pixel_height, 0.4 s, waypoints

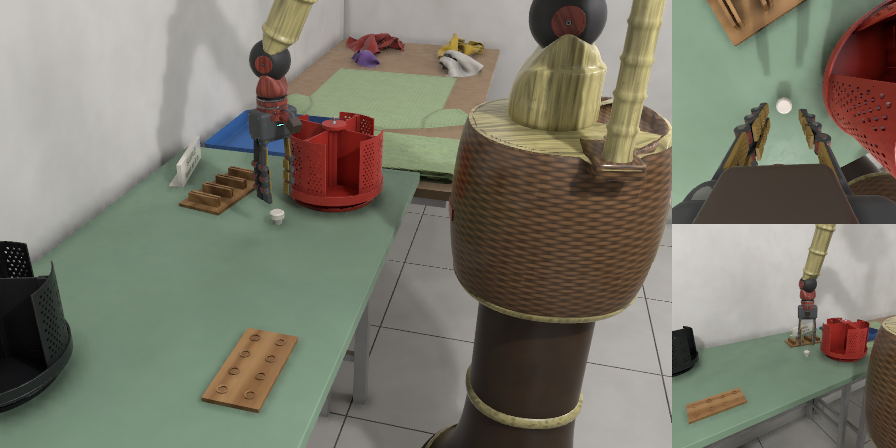R -123 613 1348, 1 100 0, 78 -1 63, 48. Base. Camera 699, 0 46 89, 100 -1 0

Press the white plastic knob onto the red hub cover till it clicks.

R276197063500501501500 B500500500
